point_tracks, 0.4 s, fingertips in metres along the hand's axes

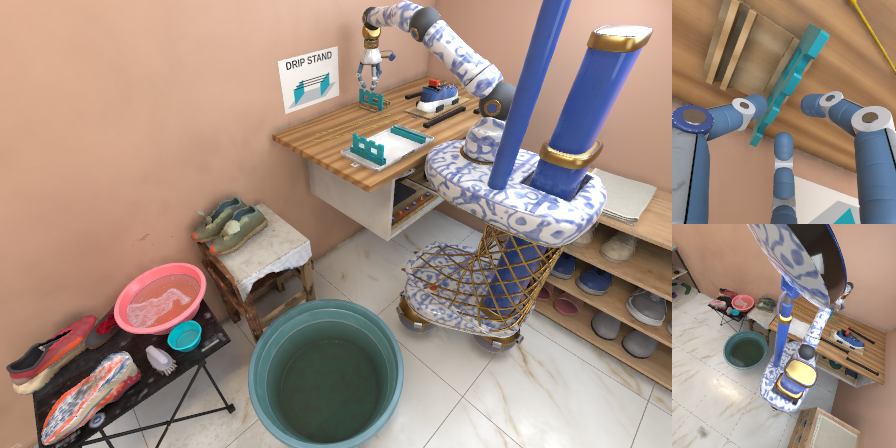R 151 -610 1418, 5 76 65, -74 46 -49, 34, tips 0 -25 147, 21 12 146, -22 12 146. Base. Camera 1409, -5 -76 -64
0: (370.1, 54.1, 1.340)
1: (373.6, 82.7, 1.431)
2: (365.1, 85.7, 1.405)
3 thumb: (0.000, -0.025, 0.147)
4 index: (0.021, 0.012, 0.146)
5 middle: (-0.022, 0.012, 0.146)
base: (0.000, 0.000, 0.000)

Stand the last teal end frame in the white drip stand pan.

0: (369.7, 60.2, 1.355)
1: (373.3, 88.0, 1.446)
2: (364.8, 91.2, 1.419)
4 index: (0.022, 0.012, 0.146)
